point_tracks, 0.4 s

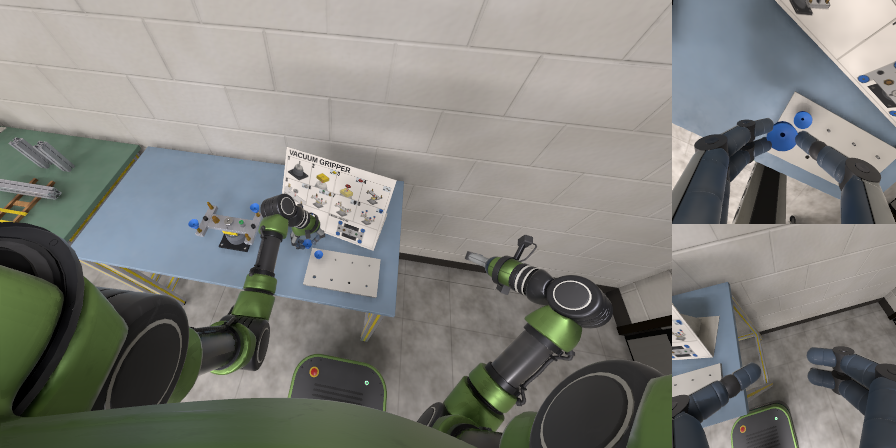R 397 95 688, 23 -6 97, 93 32 -20, 44, tips 0 -31 129, 12 30 131, -12 30 131. L -99 65 948, -4 54 84, 97 -17 15, 23, tips 0 21 144, 12 -20 146, -12 -20 146. Base. Camera 969, 0 -52 -85
0: (509.3, 271.5, 0.572)
1: (477.7, 256.1, 0.695)
2: (503.8, 264.6, 0.682)
3: (0.000, -0.031, 0.129)
4: (0.012, 0.030, 0.131)
5: (-0.012, 0.030, 0.131)
10: (304.9, 223.3, 0.847)
11: (312.9, 240.5, 0.951)
12: (300.7, 242.7, 0.944)
13: (0.000, 0.021, 0.144)
14: (0.012, -0.020, 0.146)
15: (-0.012, -0.020, 0.146)
base: (0.000, 0.000, 0.000)

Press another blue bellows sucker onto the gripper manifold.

0: (509.2, 271.5, 0.572)
1: (477.7, 256.0, 0.695)
2: (503.8, 264.6, 0.682)
10: (266.6, 210.9, 0.813)
11: (276.7, 230.0, 0.918)
12: (268.5, 233.0, 0.910)
13: (0.000, -0.005, 0.132)
14: (0.012, 0.002, 0.137)
15: (-0.012, 0.001, 0.138)
